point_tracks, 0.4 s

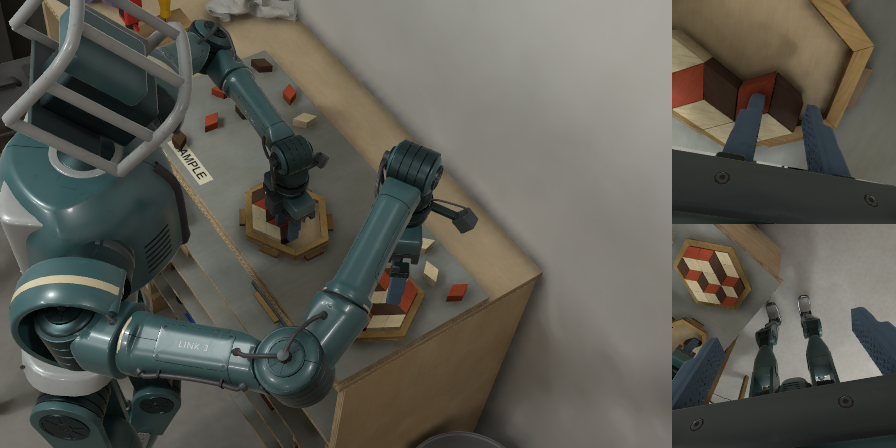R 85 58 1424, -8 63 77, -3 77 -63, 110. L -96 6 1892, -8 62 78, 57 67 -47, 34. Base. Camera 1527, 8 -63 -77
0: (403.9, 210.1, 1.332)
1: (392.1, 227.9, 1.465)
2: (393.2, 298.8, 1.383)
10: (288.7, 186.2, 1.799)
11: (293.3, 235.4, 1.880)
12: (278.4, 216.8, 1.905)
base: (0.000, 0.000, 0.000)

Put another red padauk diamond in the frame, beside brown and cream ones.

0: (403.9, 210.1, 1.332)
1: (392.2, 227.9, 1.465)
2: (393.2, 298.8, 1.383)
10: (288.9, 181.2, 1.789)
11: (293.5, 230.9, 1.870)
12: (278.5, 212.3, 1.896)
